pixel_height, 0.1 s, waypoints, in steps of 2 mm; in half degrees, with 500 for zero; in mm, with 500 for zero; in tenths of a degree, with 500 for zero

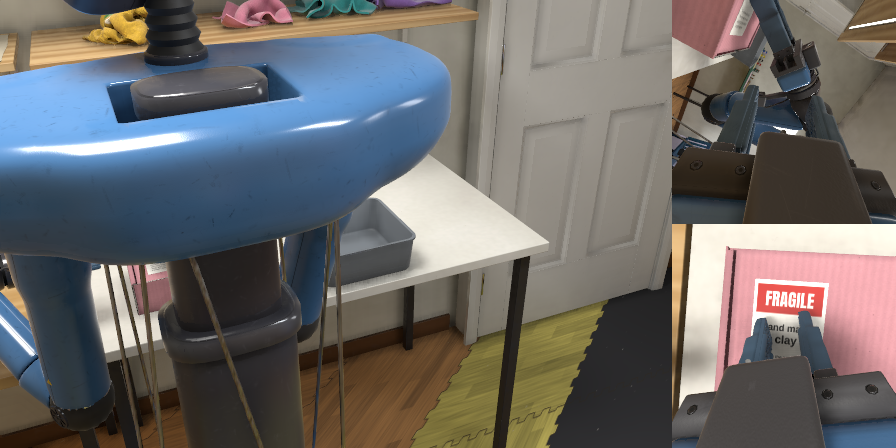R -393 711 1215, -35 82 46, 81 0 59, 30. L -488 638 1089, 84 8 54, -12 -94 32, 50. Base. Camera 1584, -1 48 88, 100 3 0

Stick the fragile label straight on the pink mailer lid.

R160249435500500500500 L089250473500500500500 B500500500
